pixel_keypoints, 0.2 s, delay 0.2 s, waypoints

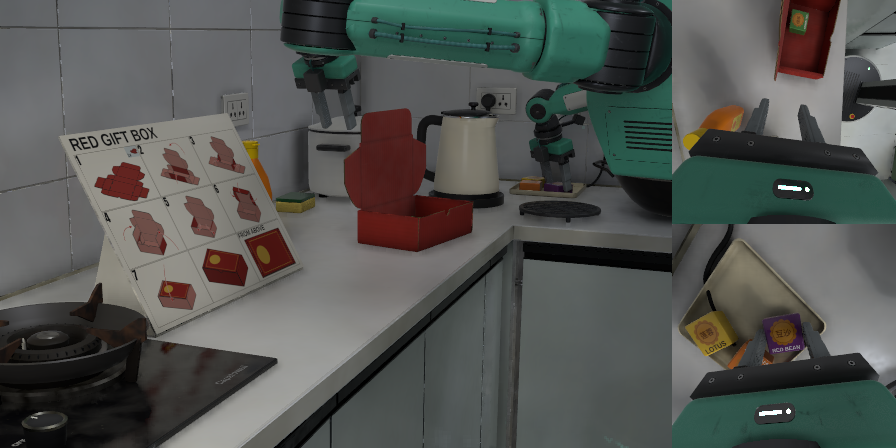R 561 -100 2368, 26 91 34, 50 18 -85, 54. L 4 -186 1696, 23 85 48, 82 10 -57, 44. Base. Camera 400, 0 -98 -20

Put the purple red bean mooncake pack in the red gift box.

R711373500710436498729442501 L486253500517347499486344500 B500500500
